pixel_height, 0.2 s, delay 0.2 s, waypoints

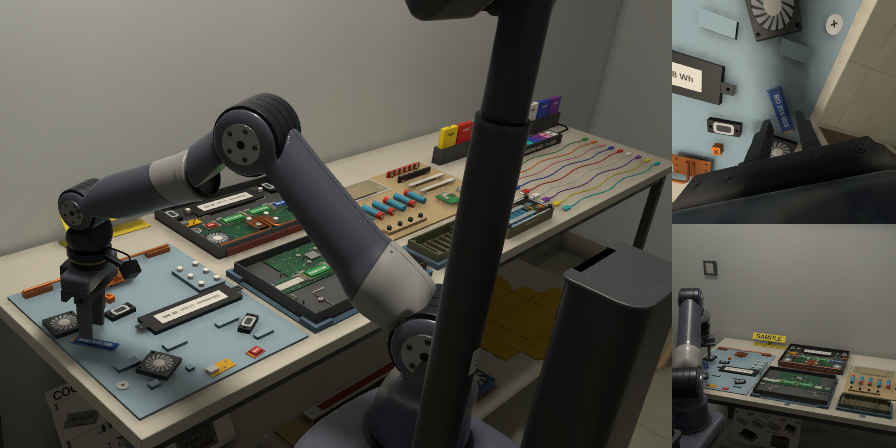R -333 763 1089, 0 100 -1, -17 -1 -99, 34. Base. Camera 809, 5 44 90, 99 -10 0

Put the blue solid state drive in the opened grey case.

R093326040 B500500500
